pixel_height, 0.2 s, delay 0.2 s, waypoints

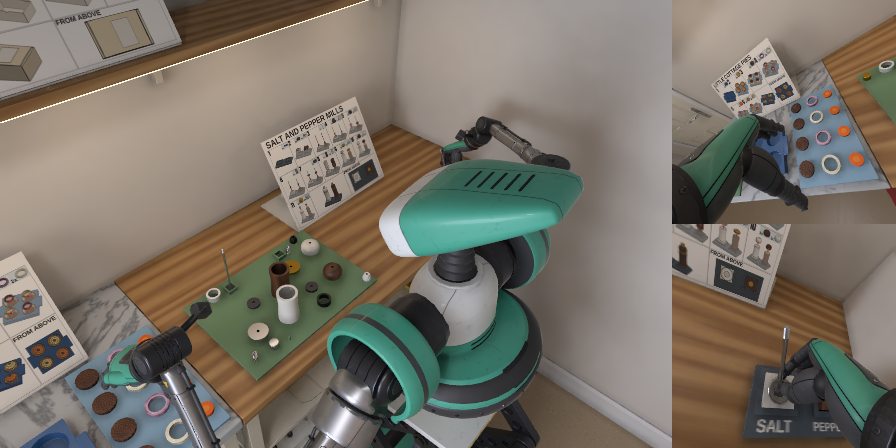R 379 959 1371, -11 96 -24, -57 14 81, 0, tips 15 40 125, 16 56 125, 7 44 65, -10 42 57, -22 42 52. L -334 799 481, 0 100 0, 88 0 -47, 96, tips 15 12 123, 21 -106 124, 4 -106 125, -13 -107 122, -28 -104 102. Base. Camera 1037, 0 65 76, 100 0 0

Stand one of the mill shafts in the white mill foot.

R450175068496500524500t501509497i501492497m500500500r500501500l501499501 L149385238500500499500 B500501500
